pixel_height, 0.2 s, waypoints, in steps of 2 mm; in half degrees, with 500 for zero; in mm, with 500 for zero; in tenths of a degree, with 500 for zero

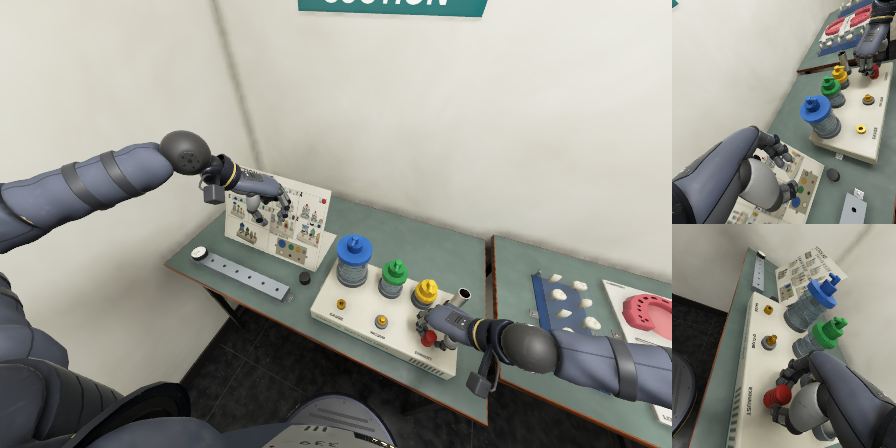R 235 596 176, 0 100 0, -62 0 78, 24, tips 15 28 124, 23 67 125, 6 67 126, -10 40 66, -21 40 59. L -156 390 387, 0 100 0, -87 0 -49, 26, tips 15 -26 124, 24 -67 125, 6 -67 126, -10 -40 66, -21 -39 60. Base. Camera 1472, 0 73 68, 100 0 0

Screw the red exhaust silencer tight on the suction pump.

R430336438500500500481t505538482i497479492m499479490r500500498l500500498 L271217541500500500501t500501501i500500500m500500500r500500500l500500499 B500500500
